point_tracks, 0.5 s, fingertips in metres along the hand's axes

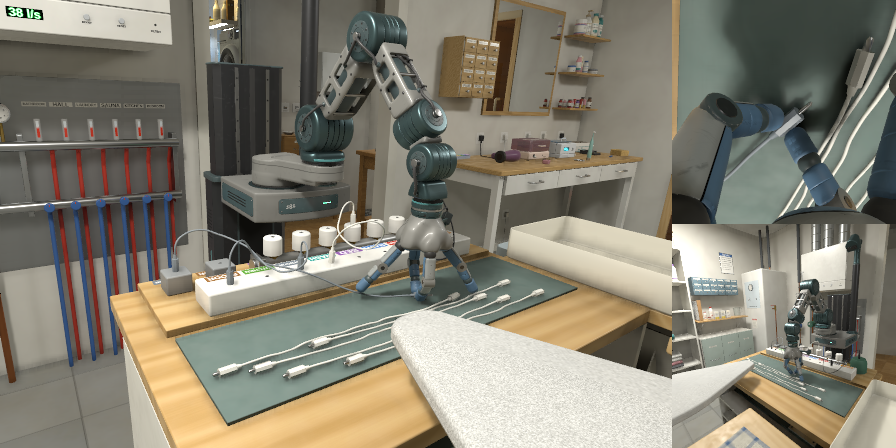R 167 135 907, -4 96 28, 11 28 -95, 9, tips 0 -14 156, 113 0 147, 0 14 156, -118 0 144. Base. Camera 1180, 4 -96 -28
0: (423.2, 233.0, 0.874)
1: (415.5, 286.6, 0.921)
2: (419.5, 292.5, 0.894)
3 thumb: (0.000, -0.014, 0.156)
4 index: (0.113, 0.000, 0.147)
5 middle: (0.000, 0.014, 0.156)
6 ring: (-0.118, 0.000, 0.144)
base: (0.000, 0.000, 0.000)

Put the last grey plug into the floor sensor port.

0: (425.1, 204.9, 0.862)
1: (416.7, 261.1, 0.906)
2: (420.0, 264.9, 0.887)
3 thumb: (0.000, -0.012, 0.156)
4 index: (0.112, 0.000, 0.147)
5 middle: (0.000, 0.012, 0.155)
